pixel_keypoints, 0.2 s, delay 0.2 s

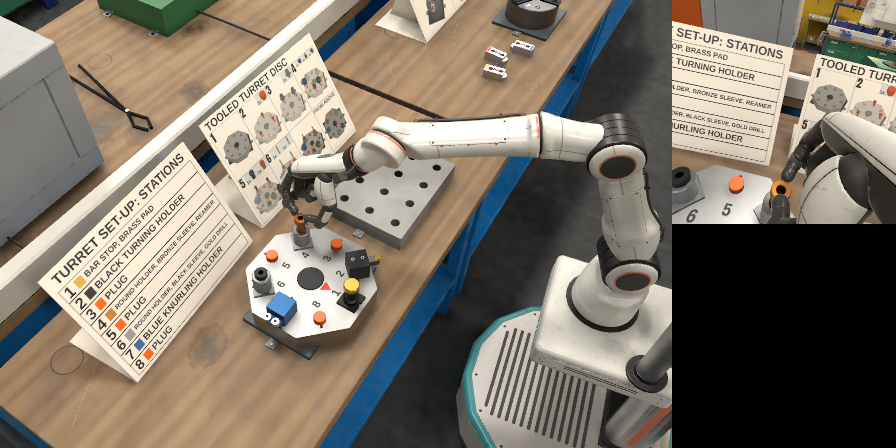R -79 -12 1390, -25 80 54, -76 -51 41, 9, tips 24 44 155, 25 85 157, 9 64 88, -15 61 80, -31 60 72. Base. Camera 1223, -1 -62 -78

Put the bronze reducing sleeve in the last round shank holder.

R476424502466495503460488500t501512495i502488494m500500501r500500500l501499500 B500500500
